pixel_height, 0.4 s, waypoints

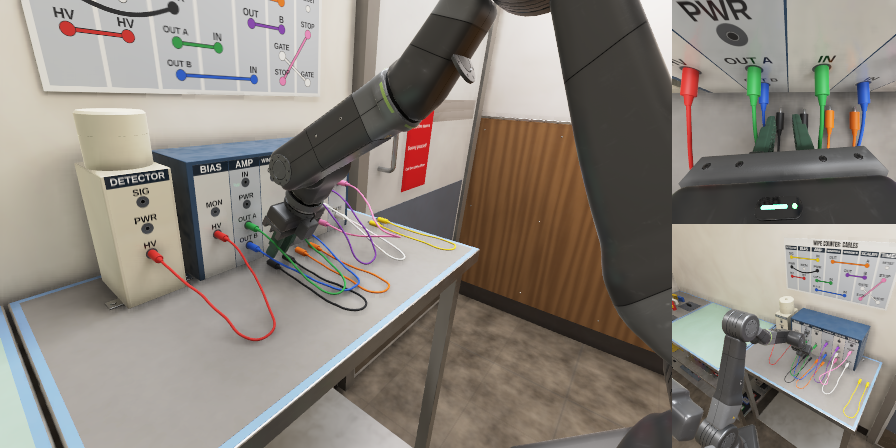R -108 303 636, -40 87 30, 60 0 80, 23. Base. Camera 345, 1 36 93, 100 -3 0

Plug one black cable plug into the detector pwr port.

R275261016 B500500500
